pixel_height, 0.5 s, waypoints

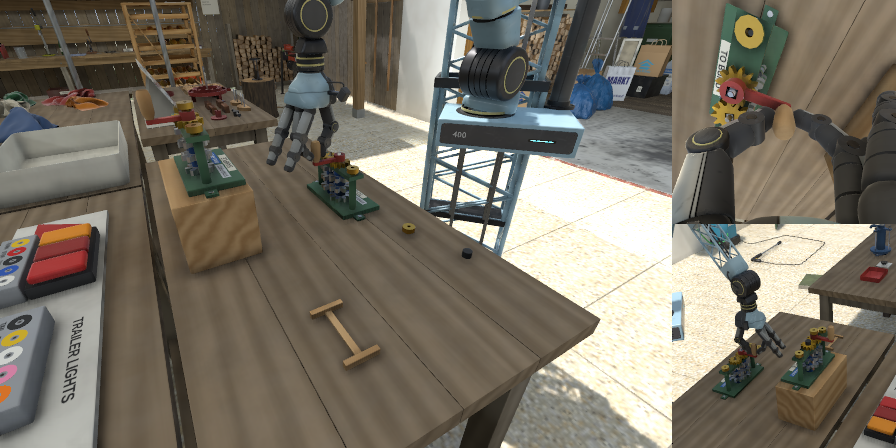R -56 276 798, 0 100 0, -68 0 -74, 15, tips 0 -21 175, 30 108 171, 0 18 177, -30 108 170. Base. Camera 436, -1 52 85, 100 2 0

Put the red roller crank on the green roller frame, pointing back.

R314150158500500500486t500504498i500500500m500493498r500500500 B500500500
